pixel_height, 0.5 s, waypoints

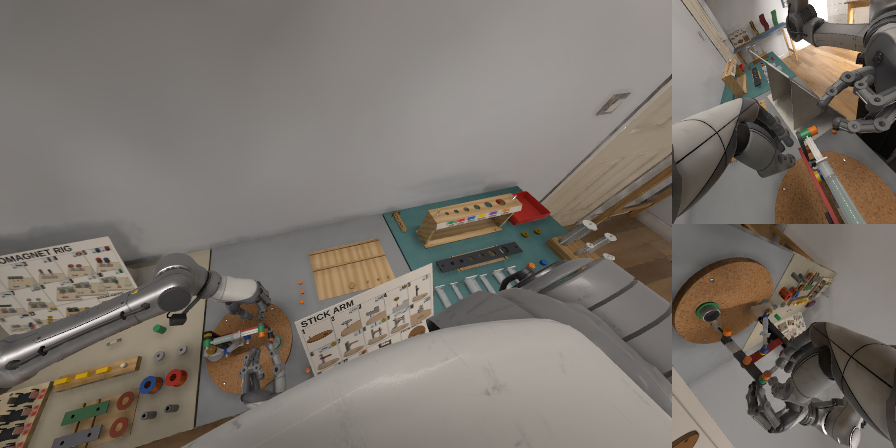R -180 635 93, -28 5 96, -90 35 -28, 25, tips 15 30 134, 26 71 135, 7 71 136, -11 43 71. L -224 644 183, 6 98 -20, -97 1 -25, 11, tips 16 -37 134, 25 -64 136, 7 -64 135, -11 -65 131. Base. Head -24 52. Camera 856, 0 79 61, 100 0 0

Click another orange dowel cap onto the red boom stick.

R266328306476476523488t501512497i499495498m500494498r500500499 L254314212500500500501t500500500i500500500m500500500r500500500 B500500500
